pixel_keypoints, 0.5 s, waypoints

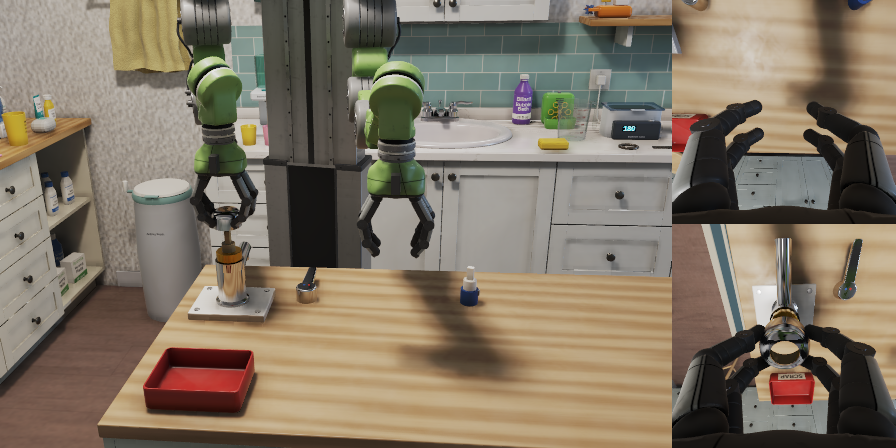R -210 -11 1278, 1 94 35, 99 2 -10, 40, tips 20 -27 145, 18 29 145, -18 22 145, -18 -20 145. L 99 34 1122, 2 93 36, 99 2 -10, 49, tips 18 33 147, 18 -33 147, -18 -33 147, -18 33 147. Base. Camera 633, -2 -93 -36

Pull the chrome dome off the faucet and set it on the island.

R443419462435513463459514464t499545472i500439454m500445455r500552457 L559426500581530499536528500t500500500i500499500m500499500r500501500 B500500500
